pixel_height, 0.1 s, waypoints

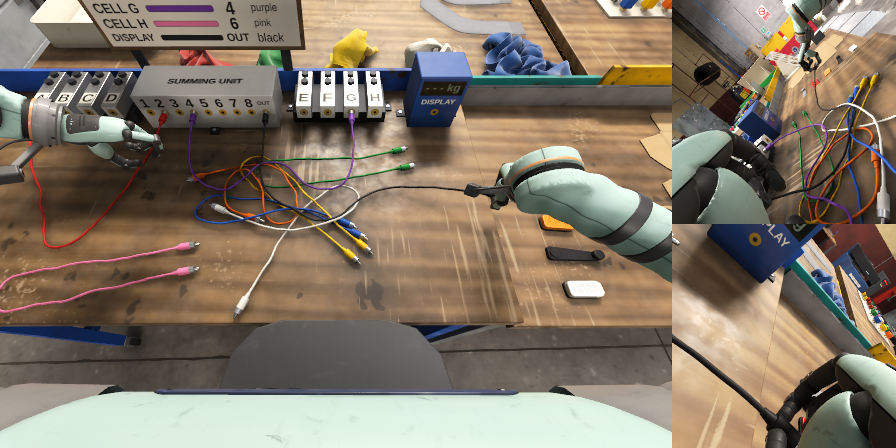R 312 476 302, 9 99 -4, 39 0 92, 2, tips 15 28 90, 16 48 92, 6 38 53. L -319 388 322, 29 95 8, -91 30 -28, 13, tips 14 -21 90, 14 -58 91, 5 -36 62. Base. Head 0 57. Camera 530, 0 89 46, 100 0 0

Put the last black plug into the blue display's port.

R495198054500500501498t502518489i504481486m500500500 L151160143500500500499t500500500i500500500m500500500 B503504515 E501499
